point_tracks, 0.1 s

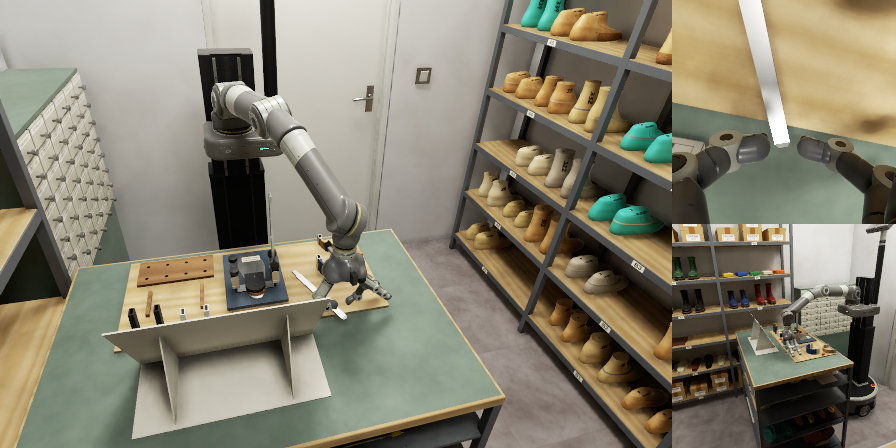R 15 219 1158, -3 84 55, 91 -20 37, 24, tips 0 -25 158, 30 123 159, 0 22 160, -30 125 157. Base. Camera 858, 4 -84 -55
0: (342.6, 269.3, 1.093)
1: (333.3, 305.8, 1.150)
2: (347.8, 301.4, 1.166)
3: (0.000, -0.025, 0.158)
4: (0.030, 0.123, 0.159)
5: (0.000, 0.022, 0.160)
6: (-0.030, 0.125, 0.157)
base: (0.000, 0.000, 0.000)

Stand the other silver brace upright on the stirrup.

0: (339.3, 262.8, 1.099)
1: (329.5, 297.6, 1.162)
2: (345.4, 297.1, 1.166)
4: (0.030, 0.126, 0.156)
6: (-0.030, 0.125, 0.156)
